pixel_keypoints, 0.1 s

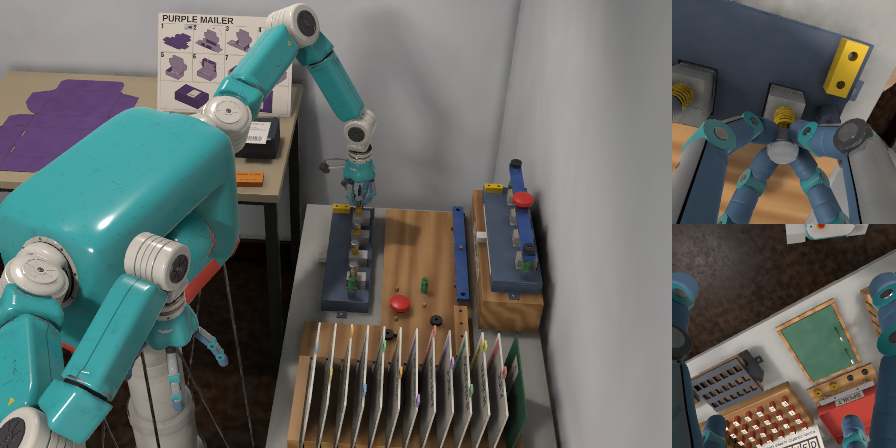R -246 218 1309, 0 78 62, 98 -12 16, 126, tips 0 -73 123, 72 0 123, 0 72 123, -72 0 123. L 57 -64 2160, 0 78 63, -83 -35 44, 14, tips 0 13 122, 14 0 122, 0 -14 123, -13 0 123. Base. Camera 1388, 1 -78 -62

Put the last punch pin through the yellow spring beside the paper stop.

R330627500 L522407503518464501525467504t500489494i482500490m500518490r519500489 B500500500
